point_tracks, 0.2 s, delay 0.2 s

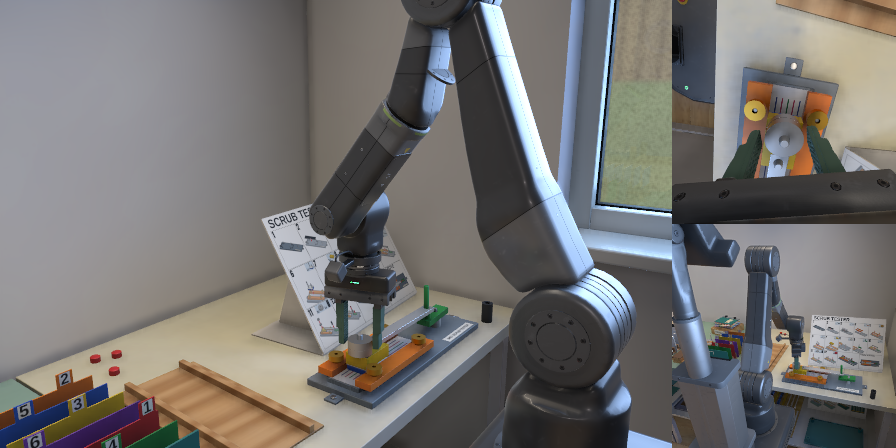R 41 193 1003, 1 97 23, -92 -8 38, 50. Base. Camera 508, -1 -97 -24
0: (359.1, 269.3, 0.975)
1: (378.8, 340.2, 0.990)
2: (340.1, 333.8, 1.016)
base: (0.000, 0.000, 0.000)

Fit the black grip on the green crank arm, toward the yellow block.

0: (363.4, 243.5, 0.972)
1: (382.7, 315.3, 0.985)
2: (344.7, 308.9, 1.015)
